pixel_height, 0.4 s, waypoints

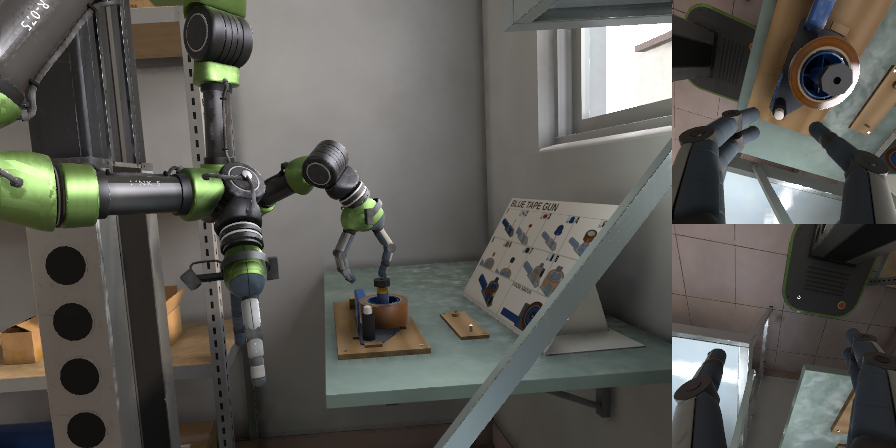R -134 232 587, 0 100 0, -30 0 96, 126, tips 0 -75 146, 12 74 147, -12 74 147. L 50 187 865, 0 100 0, 95 0 31, 54, tips 0 37 146, 12 -34 147, -12 -34 147. Base. Camera 338, -1 10 100, 100 6 0

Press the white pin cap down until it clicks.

R251351107500500500500 L362247197500500500506t500503500i500497500m500497500 B500500500
